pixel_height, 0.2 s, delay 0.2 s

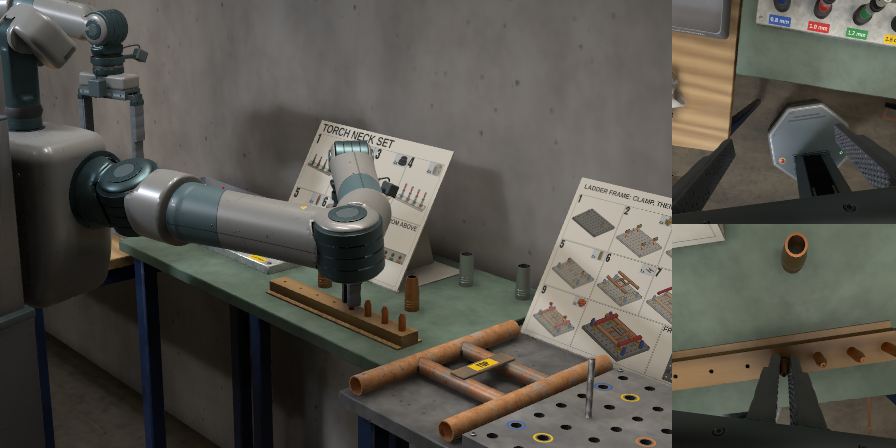R 24 711 1893, 0 100 0, 40 0 -92, 12. L -470 516 2252, 0 100 0, 83 0 -55, 128. Base. Camera 757, 0 29 96, 100 1 0

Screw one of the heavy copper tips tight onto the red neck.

R335254113500473500496 L112151241 B500500500
